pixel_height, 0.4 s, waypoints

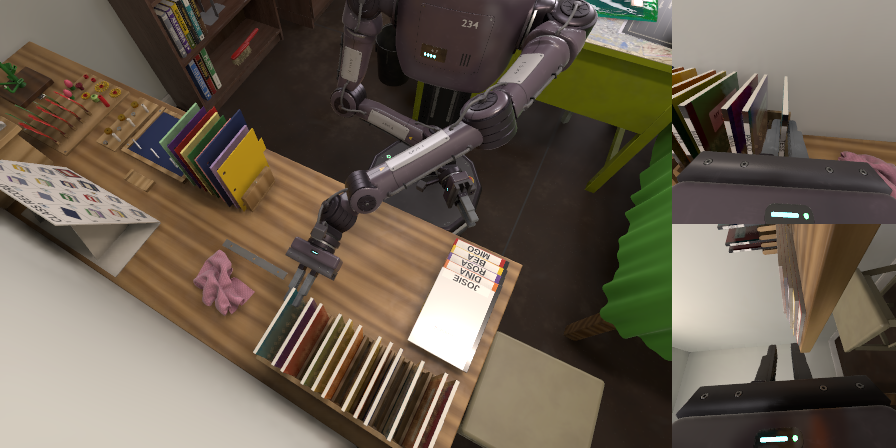R 293 914 438, 26 0 -96, 1 100 0, 20. L -150 770 197, -48 21 -85, -87 0 49, 10. Base. Camera 950, -7 90 43, 100 8 0

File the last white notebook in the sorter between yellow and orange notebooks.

R471219036500500500500 L292297181 B500500500
